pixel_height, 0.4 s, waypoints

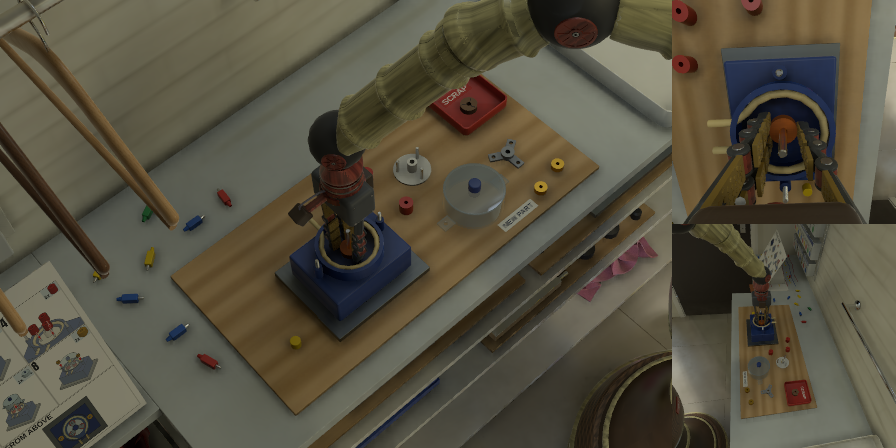R -73 1454 896, 1 100 1, 65 0 -76, 29. Camera 1563, -5 84 54, 100 7 0

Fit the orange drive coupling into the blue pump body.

R349243108500500500494
